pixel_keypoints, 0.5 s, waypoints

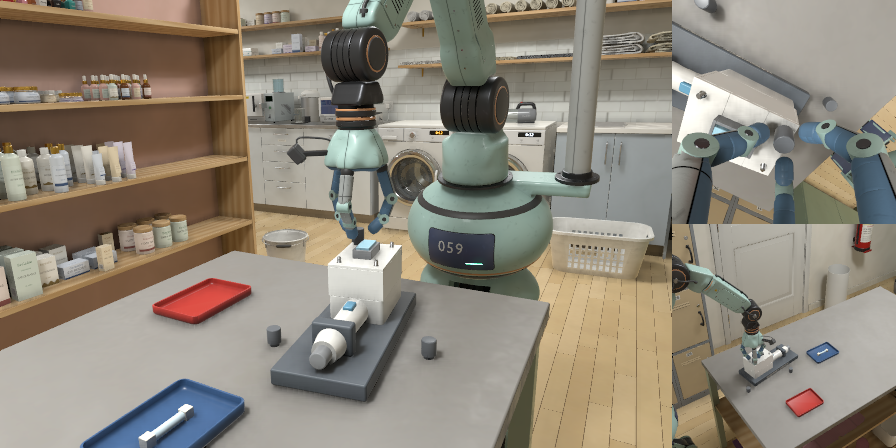R 34 2 795, 3 97 26, 39 -25 89, 31, tips 0 -23 146, 21 12 146, -21 12 146. Base. Camera 1145, -3 -97 -26

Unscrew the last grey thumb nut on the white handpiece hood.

R519388501519506519523502484t500518494i479488491m521488491 B500500500
